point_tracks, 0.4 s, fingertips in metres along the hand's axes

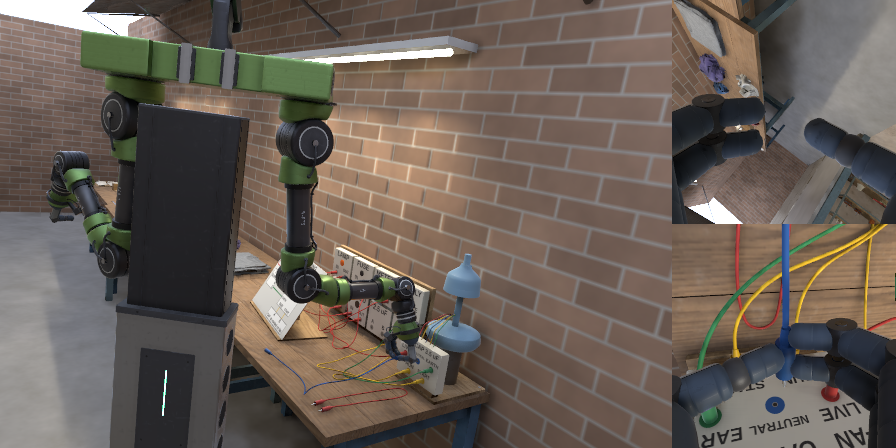R 194 428 1590, -19 88 43, -60 -45 66, 2, tips 0 -9 126, 12 11 130, -12 10 131. L -835 -25 1635, -5 50 86, -77 53 -35, 24, tips 0 21 130, 12 -20 131, -12 -20 130. Base. Camera 808, 13 -97 -19
0: (405.9, 328.4, 1.539)
1: (398.9, 360.7, 1.583)
2: (394.1, 356.3, 1.598)
3 thumb: (0.000, -0.009, 0.126)
4 index: (0.012, 0.011, 0.130)
5 middle: (-0.012, 0.010, 0.131)
10: (62.1, 194.7, 1.531)
11: (71.0, 218.8, 1.627)
12: (84.1, 211.6, 1.643)
13 thumb: (0.000, 0.021, 0.130)
14 index: (0.012, -0.020, 0.131)
15 middle: (-0.012, -0.020, 0.130)
base: (0.000, 0.000, 0.000)

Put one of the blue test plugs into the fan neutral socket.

0: (402.9, 330.5, 1.580)
1: (403.8, 365.8, 1.605)
2: (399.3, 363.1, 1.620)
3 thumb: (0.000, 0.008, 0.113)
4 index: (0.012, -0.006, 0.120)
5 middle: (-0.012, -0.008, 0.119)
10: (62.1, 194.8, 1.531)
11: (71.0, 218.8, 1.627)
12: (84.1, 211.6, 1.643)
13 thumb: (0.000, 0.021, 0.129)
